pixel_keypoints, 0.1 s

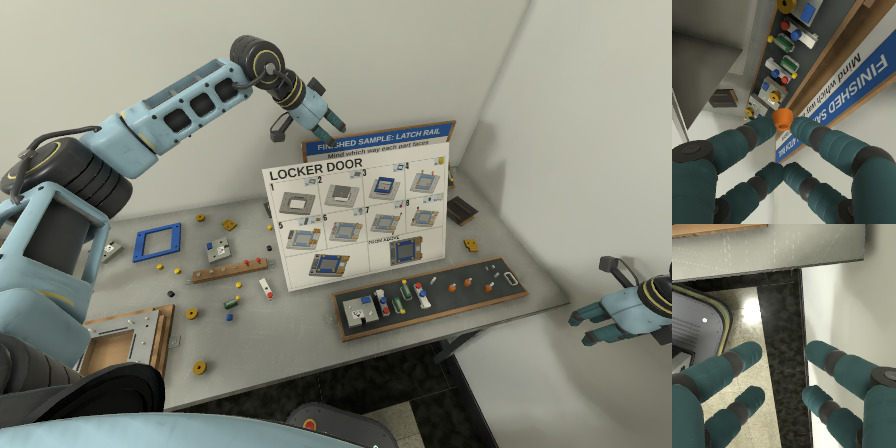R 494 202 506, 0 63 77, 99 -11 8, 28, tips 18 -22 131, 19 22 131, -19 21 131, -19 -22 131. L -4 -206 595, 54 22 81, -53 -66 53, 9, tips 19 12 131, 19 -13 131, -19 -7 130, -19 6 130. Base. Camera 611, 0 -63 -77

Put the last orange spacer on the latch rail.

R812618501744658501765653500t500500500i500499500m500501500r500500500 L502306424530356429536363435t500496499i500506498m500503499r500498499 B500500500
